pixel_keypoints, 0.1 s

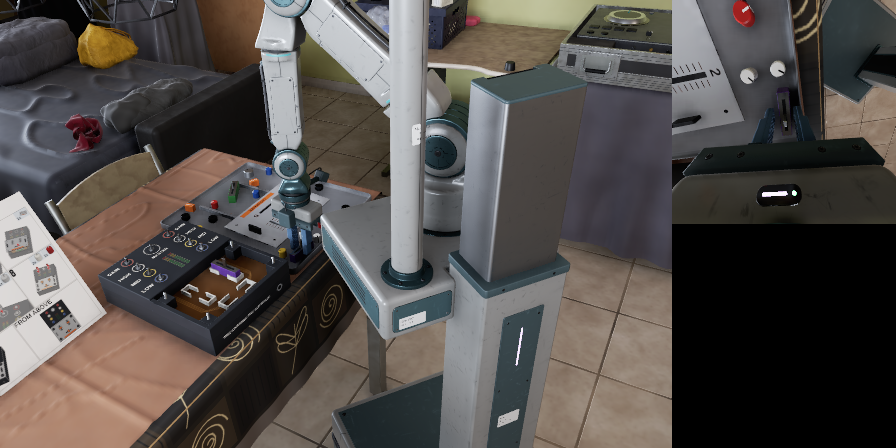R -80 50 1383, 6 83 56, 80 29 -52, 27. Base. Camera 842, -6 -83 -56

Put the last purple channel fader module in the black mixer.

R459465500461529495468533505
